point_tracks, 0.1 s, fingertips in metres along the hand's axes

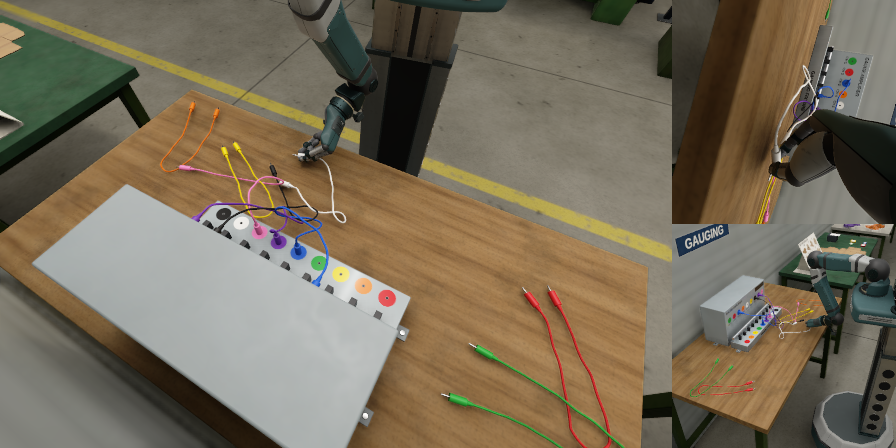R -86 -181 841, -82 37 44, 8 83 -55, 1, tips 15 34 124, 17 57 125, 7 44 68. Camera 1447, -1 -55 -83
0: (340.1, 130.8, 0.789)
1: (301.9, 150.7, 0.847)
2: (302.1, 156.5, 0.836)
3 thumb: (0.015, 0.034, 0.124)
4 index: (0.017, 0.057, 0.125)
5 middle: (0.007, 0.044, 0.068)

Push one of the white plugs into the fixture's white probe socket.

0: (337.7, 123.5, 0.764)
1: (298.5, 144.6, 0.822)
2: (298.6, 150.1, 0.811)
3 thumb: (0.016, 0.040, 0.122)
4 index: (0.017, 0.052, 0.123)
5 middle: (0.007, 0.044, 0.065)
